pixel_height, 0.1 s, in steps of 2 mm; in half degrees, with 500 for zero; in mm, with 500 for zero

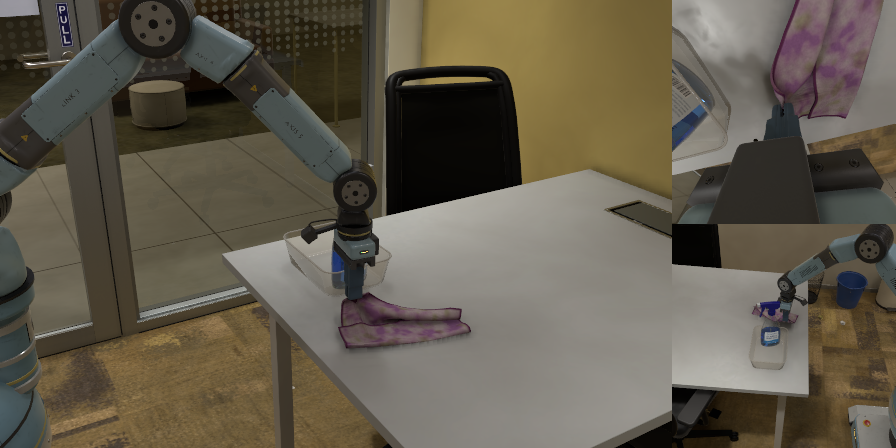R 32 699 1260, 0 100 0, 36 0 -93, 3. Camera 1498, 0 40 92, 100 0 0

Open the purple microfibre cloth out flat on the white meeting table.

R344292399500482500502
